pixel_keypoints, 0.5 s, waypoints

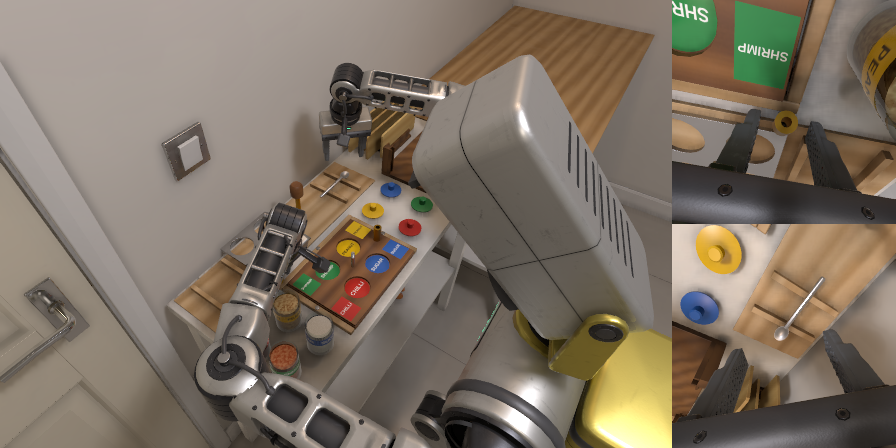R 19 -172 1037, -2 53 85, -99 13 -10, 72. L -127 114 926, -19 55 81, -60 59 -54, 44. Base. Camera 777, -2 -69 -72

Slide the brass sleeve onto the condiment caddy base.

R508338500 L446535500438582513444573487 B500500500
